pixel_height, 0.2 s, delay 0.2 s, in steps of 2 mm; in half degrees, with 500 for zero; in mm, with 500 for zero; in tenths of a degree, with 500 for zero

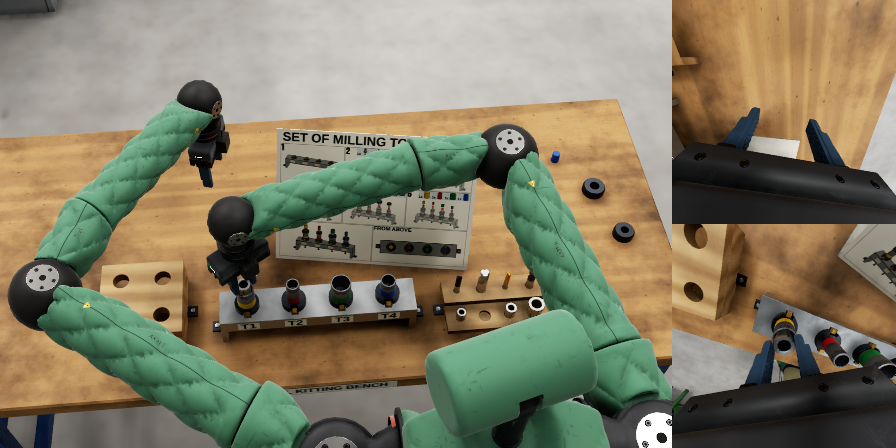R -183 1455 878, 0 100 0, 78 0 63, 29. L -269 1474 1176, 0 100 0, 18 0 98, 65. Base. Camera 2426, 0 82 57, 100 0 0

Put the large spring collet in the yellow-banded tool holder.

R243284481500500500471 L212167476 B500500500
